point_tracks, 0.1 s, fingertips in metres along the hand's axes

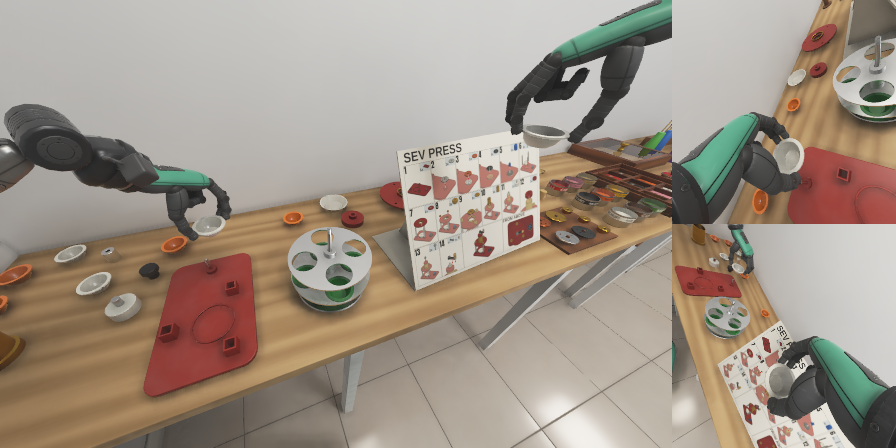R 302 -139 322, 0 76 65, -82 -38 44, 53, tips 15 12 124, 24 79 126, 6 80 125, -10 40 62, -22 40 56. L -249 -2 435, 1 76 65, -43 59 -68, 54, tips 15 -13 125, 24 -82 126, 6 -81 126, -10 -41 62, -21 -39 56. Base. Head 0 32. Camera 435, 0 -77 -64
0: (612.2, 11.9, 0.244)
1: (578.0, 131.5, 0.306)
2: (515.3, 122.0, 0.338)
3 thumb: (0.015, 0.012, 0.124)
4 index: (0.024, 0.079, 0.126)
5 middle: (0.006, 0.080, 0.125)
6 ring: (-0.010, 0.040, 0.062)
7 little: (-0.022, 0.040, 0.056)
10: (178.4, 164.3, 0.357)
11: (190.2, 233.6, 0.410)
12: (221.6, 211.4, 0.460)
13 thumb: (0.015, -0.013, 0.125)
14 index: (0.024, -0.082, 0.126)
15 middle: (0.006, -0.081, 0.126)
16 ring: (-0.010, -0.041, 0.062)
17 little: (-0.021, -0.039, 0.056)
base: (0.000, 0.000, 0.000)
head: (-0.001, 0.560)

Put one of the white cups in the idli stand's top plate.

0: (612.9, 11.8, 0.244)
1: (571.6, 130.5, 0.309)
2: (521.5, 122.9, 0.334)
3 thumb: (0.015, 0.015, 0.124)
4 index: (0.024, 0.077, 0.126)
6 ring: (-0.010, 0.041, 0.062)
7 little: (-0.021, 0.039, 0.056)
10: (221.8, 162.6, 0.363)
11: (231.6, 228.4, 0.422)
12: (253.0, 210.9, 0.462)
13 thumb: (0.015, -0.016, 0.124)
14 index: (0.024, -0.080, 0.125)
15 middle: (0.006, -0.079, 0.125)
